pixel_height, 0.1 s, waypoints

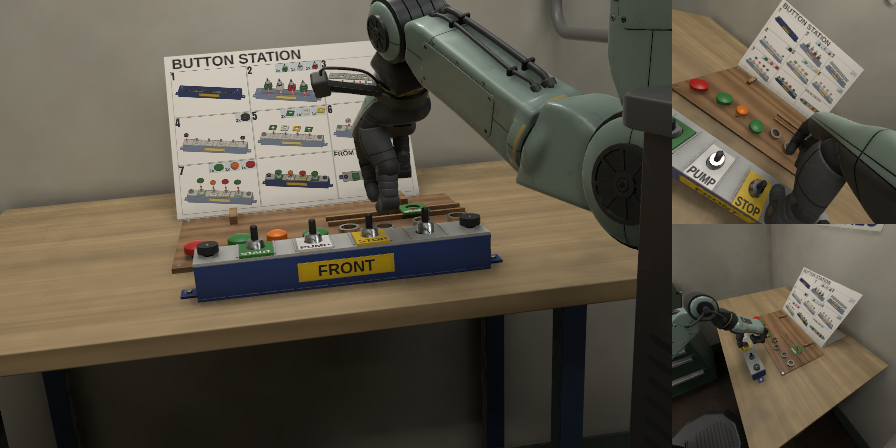R 39 257 913, 0 100 0, -13 0 99, 34, tips 21 20 133, 21 93 136, 8 53 89, -13 48 79. Base. Camera 331, -2 29 96, 100 7 0

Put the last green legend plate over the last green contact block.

R400192066500498500499t500500500i500500500m500500500r500500500 B500500500
